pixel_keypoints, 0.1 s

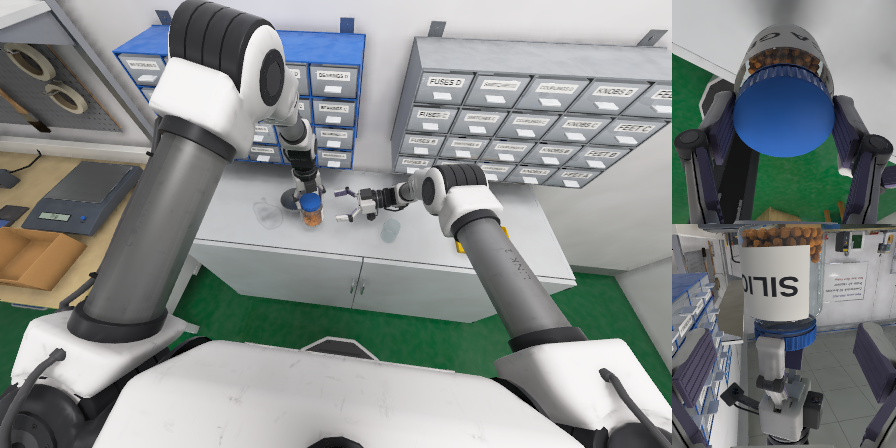R -3 -62 771, -98 14 12, 6 84 -54, 96. L -86 -76 743, 0 55 84, 93 -31 20, 67. Camera 767, 0 -55 -84

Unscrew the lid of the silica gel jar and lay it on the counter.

R531465503 L469425499485459498462469501
